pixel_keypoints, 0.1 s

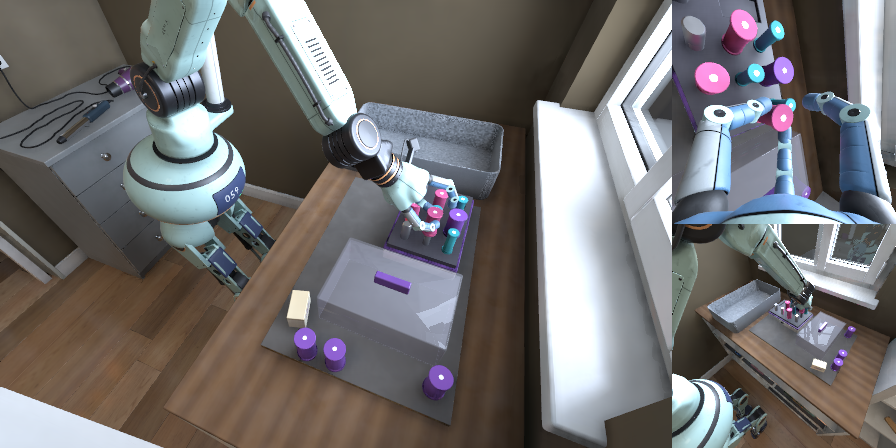R 206 -25 657, 72 43 54, 38 40 -83, 39, tips 0 -25 146, 28 16 146, -21 13 147. Base. Camera 638, -1 -67 -74

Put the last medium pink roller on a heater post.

R562445517590482506604493526t500503499i500500500m504496498
